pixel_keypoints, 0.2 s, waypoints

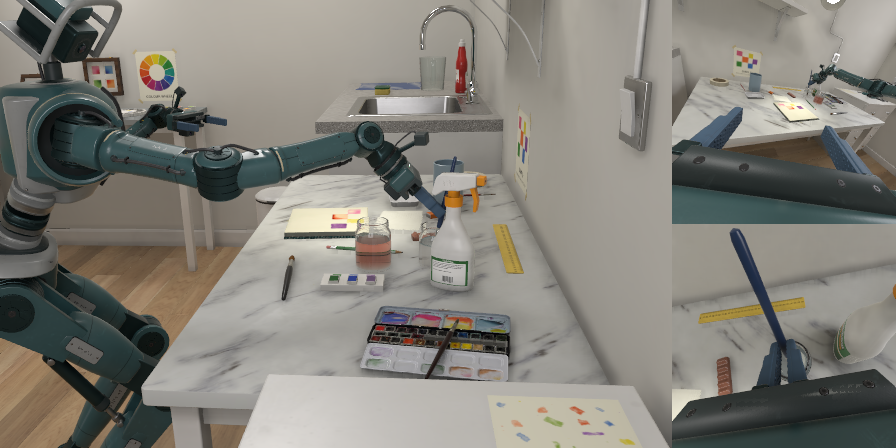R 208 -29 1340, 72 67 17, -5 30 -95, 9. L -374 -293 1933, 84 20 -50, -53 26 -80, 110. Base. Camera 507, -3 -95 -31

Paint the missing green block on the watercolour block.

R559418496599475493601479500 L344343500 B500500500
